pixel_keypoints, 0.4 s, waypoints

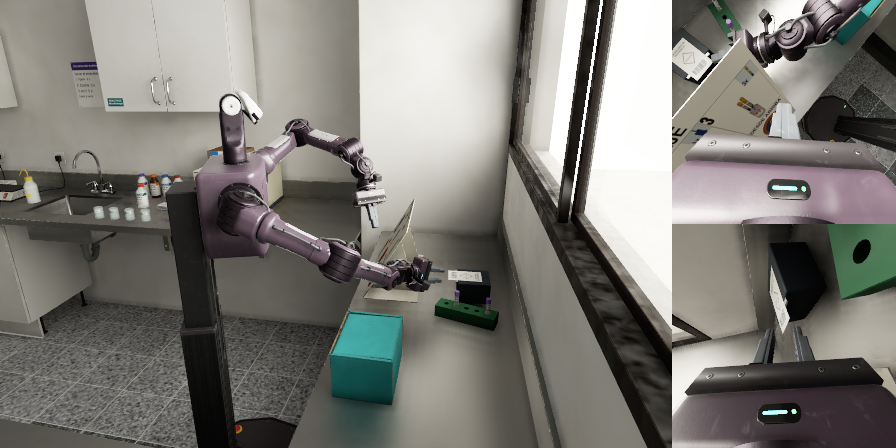R 360 179 1650, 82 10 57, -24 96 17, 26. L 136 1 1649, 21 97 -15, -93 15 -34, 0. Base. Camera 837, -3 -94 -34

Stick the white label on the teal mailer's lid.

R587574515611567515607584515 L530450500534500499541498501 B500500500
